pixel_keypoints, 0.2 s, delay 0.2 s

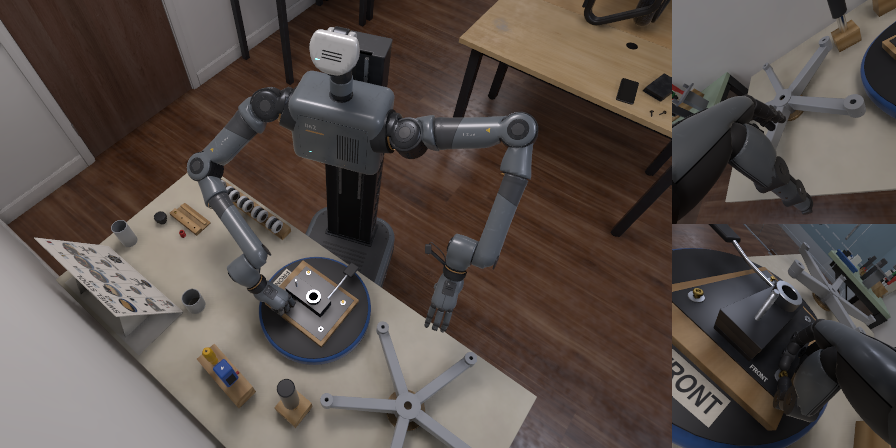R -181 270 1538, 1 54 84, 89 38 -26, 1, tips 17 32 107, 25 55 109, 6 44 73, -13 40 65. L 300 251 1395, 1 53 85, 33 -80 50, 96, tips 17 13 122, 29 -106 123, 6 -107 125, -18 -107 121. Base. Camera 1516, -1 -54 -84

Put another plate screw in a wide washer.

R441598500441618501449623500t501498500i501507500m500500502r500500501 L605599500 B500500500
